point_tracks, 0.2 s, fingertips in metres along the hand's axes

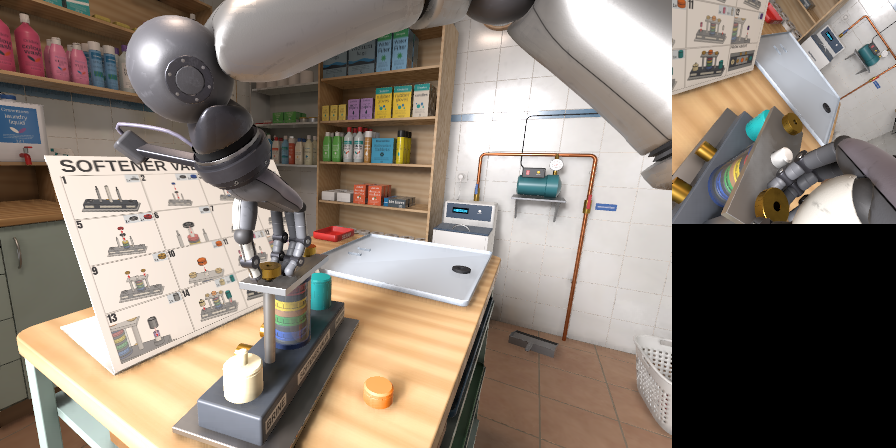R -74 47 359, -3 98 20, 53 -15 83, 20, tips 13 22 104, 18 55 105, 3 55 105, -11 49 103. Base. Camera 271, 3 -98 -19
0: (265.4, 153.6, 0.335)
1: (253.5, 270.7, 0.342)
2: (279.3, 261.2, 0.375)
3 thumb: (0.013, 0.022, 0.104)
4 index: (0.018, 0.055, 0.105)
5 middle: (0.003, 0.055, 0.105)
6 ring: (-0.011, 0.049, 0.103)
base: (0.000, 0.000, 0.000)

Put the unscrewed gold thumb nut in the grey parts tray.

0: (266.0, 152.4, 0.335)
1: (263.8, 268.4, 0.346)
2: (270.9, 261.2, 0.371)
3 thumb: (0.014, 0.032, 0.102)
4 index: (0.018, 0.047, 0.103)
5 middle: (0.003, 0.051, 0.104)
6 ring: (-0.011, 0.048, 0.103)
